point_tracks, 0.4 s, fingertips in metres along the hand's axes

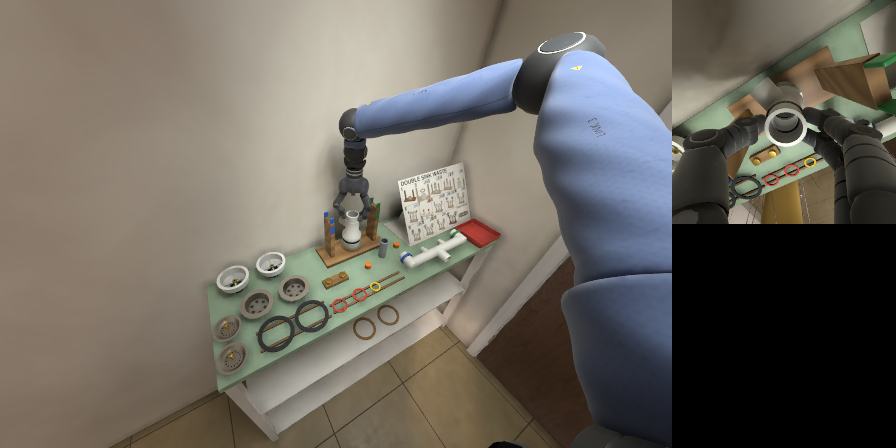R 65 -36 904, 0 77 63, 100 5 -7, 42, tips 0 -32 176, 15 32 178, -15 32 178. Base. Head -8 38. Camera 717, 0 -78 -62
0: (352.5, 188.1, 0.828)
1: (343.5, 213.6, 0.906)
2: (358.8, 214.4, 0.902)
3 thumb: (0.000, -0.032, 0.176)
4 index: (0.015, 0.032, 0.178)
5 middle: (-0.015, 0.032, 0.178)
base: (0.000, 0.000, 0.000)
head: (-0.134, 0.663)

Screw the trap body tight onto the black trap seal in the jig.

0: (352.5, 188.2, 0.830)
1: (347.4, 211.5, 0.920)
2: (355.3, 216.9, 0.892)
3 thumb: (0.000, -0.018, 0.172)
4 index: (0.015, 0.020, 0.175)
5 middle: (-0.015, 0.020, 0.175)
head: (-0.132, 0.663)
